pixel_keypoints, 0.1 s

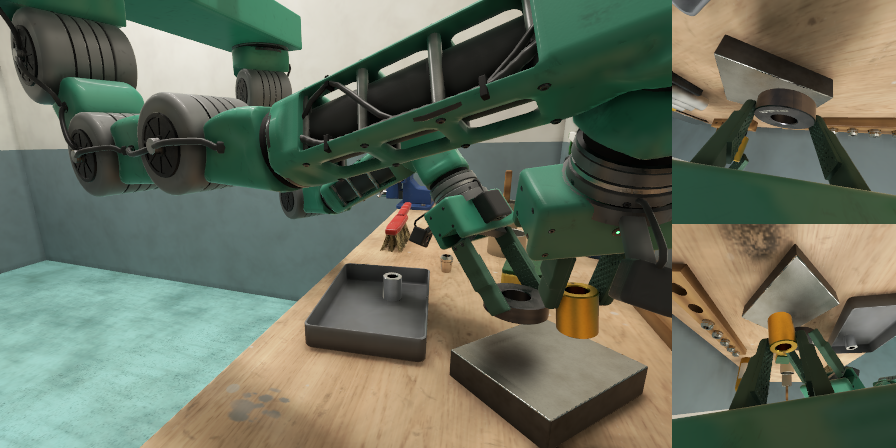R 216 67 323, 22 71 67, -97 12 19, 31. L 220 90 428, 38 87 -33, 83 -16 54, 71. Base. Camera 278, -3 -97 -24

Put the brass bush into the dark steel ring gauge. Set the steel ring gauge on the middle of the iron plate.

R795460465771609480723615468 L650494417724619402687649409
